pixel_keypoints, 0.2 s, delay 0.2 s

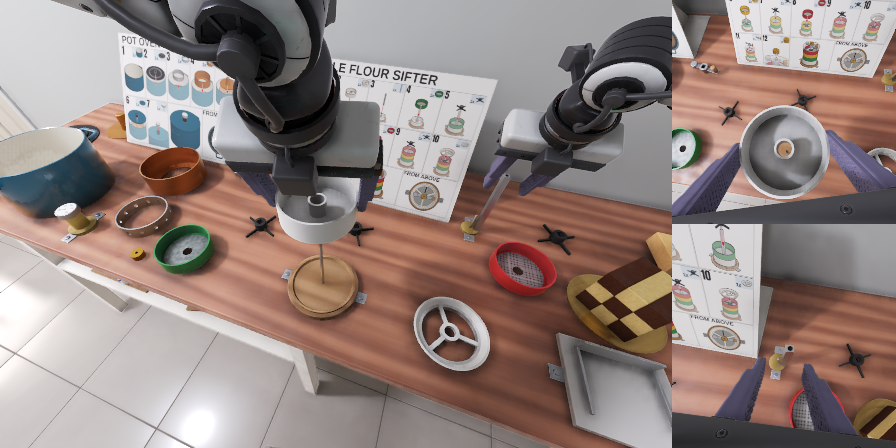R 317 -74 497, 15 28 95, 94 24 -22, 50. L -26 -35 365, 3 26 96, 100 6 -5, 111. Base. Camera 1287, 0 -67 -74

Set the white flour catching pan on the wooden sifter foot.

R706385499 L468402518526470512437462513 B500500500
